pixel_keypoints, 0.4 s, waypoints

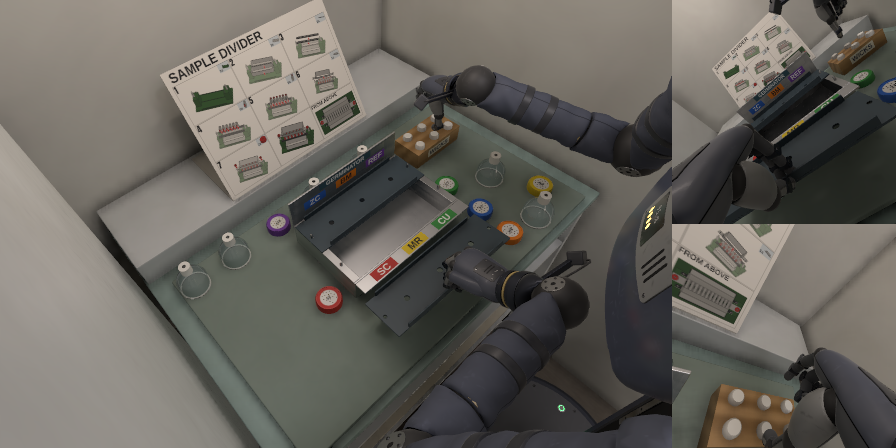R 219 -263 1061, 2 43 90, -34 -84 41, 44, tips 15 8 120, 15 90 124, 6 43 74, -10 40 66, -21 39 60. L 229 105 823, -14 41 90, 64 73 -23, 0, tips 14 -41 124, 23 -52 126, 6 -53 125, -10 -43 56, -20 -38 54. Base. Camera 836, -6 -60 -80

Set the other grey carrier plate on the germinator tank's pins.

R605283531601350525595330522t501511487i501486483m500500500r500500500l500500500 L617482531594527528587514527t506467482i496519490m498517490r500500499l501500500 B500500500
